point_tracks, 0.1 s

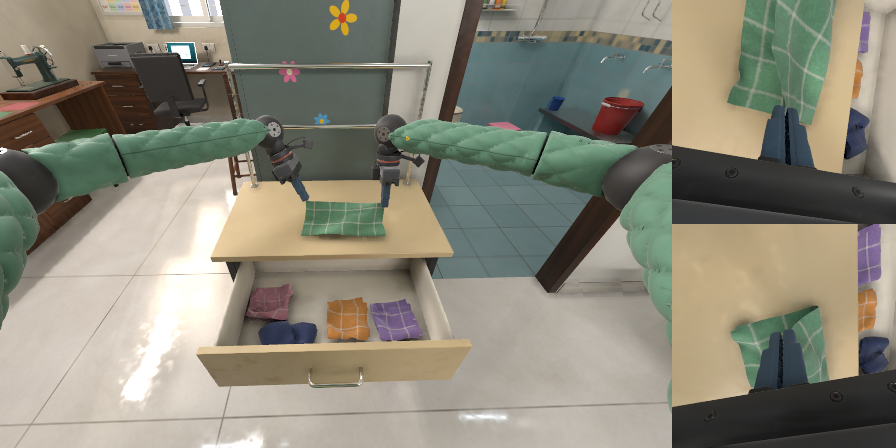R 149 -65 831, 1 88 48, 2 48 -88, 2. L -97 -85 835, 44 80 41, -6 48 -87, 2. Base. Head 0 39. Camera 1365, 0 -77 -64
0: (387.0, 163.0, 0.774)
1: (383.0, 200.2, 0.841)
2: (384.3, 203.1, 0.822)
10: (283.4, 160.3, 0.785)
11: (302.9, 196.7, 0.825)
12: (304.1, 193.9, 0.844)
base: (0.000, 0.000, 0.000)
head: (0.002, 0.680)

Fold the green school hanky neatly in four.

0: (386.4, 164.4, 0.792)
1: (382.8, 201.5, 0.854)
2: (384.0, 204.1, 0.835)
10: (285.1, 161.8, 0.806)
11: (303.7, 198.0, 0.841)
12: (305.0, 195.2, 0.862)
